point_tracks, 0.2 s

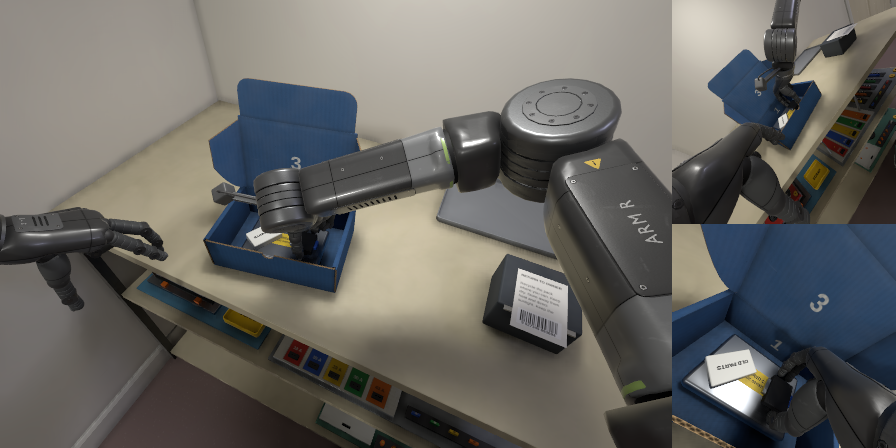R -59 29 636, -2 68 73, 24 -70 67, 51, tips 15 12 125, 24 78 126, 7 78 126, -10 42 56, -22 41 52. L -305 72 462, 9 62 78, -74 56 -36, 96, tips 15 12 123, 24 -106 124, 7 -107 125, -10 -40 66, -22 -39 60. Base. Head -13 42. Camera 526, 2 -68 -73
0: (300.8, 190.8, 0.548)
1: (298.4, 251.9, 0.612)
2: (309.6, 224.8, 0.659)
3: (0.015, 0.012, 0.125)
4: (0.024, 0.078, 0.126)
5: (0.007, 0.078, 0.126)
6: (-0.010, 0.042, 0.056)
7: (-0.022, 0.041, 0.052)
10: (52.2, 221.4, 0.368)
11: (74.7, 301.6, 0.441)
12: (156.1, 250.1, 0.483)
13: (0.015, 0.012, 0.123)
14: (0.024, -0.106, 0.124)
15: (0.007, -0.107, 0.125)
16: (-0.010, -0.040, 0.066)
17: (-0.022, -0.039, 0.060)
base: (0.000, 0.000, 0.000)
head: (-0.221, 0.727)

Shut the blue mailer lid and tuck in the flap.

0: (300.8, 190.9, 0.548)
1: (297.9, 253.3, 0.610)
2: (310.2, 223.7, 0.662)
3: (0.015, 0.011, 0.124)
4: (0.024, 0.083, 0.126)
5: (0.007, 0.083, 0.125)
6: (-0.010, 0.041, 0.061)
7: (-0.021, 0.040, 0.056)
10: (52.2, 221.3, 0.368)
11: (74.7, 301.6, 0.441)
12: (156.1, 250.1, 0.483)
13: (0.016, 0.011, 0.123)
14: (0.024, -0.107, 0.124)
16: (-0.010, -0.041, 0.066)
17: (-0.022, -0.039, 0.059)
